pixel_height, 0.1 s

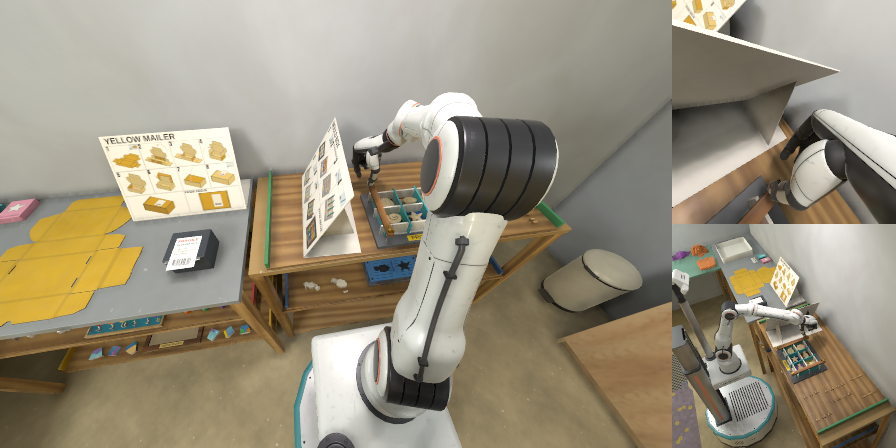R 106 535 682, 0 100 0, -58 0 82, 25, tips 20 32 178, 22 94 178, 9 62 105, -14 57 94, -30 55 85. Base. Camera 652, 0 77 64, 100 0 0

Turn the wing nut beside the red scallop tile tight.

R362173117500500500493t504507499i500500500m500500500r500500500l500500500 B500500500
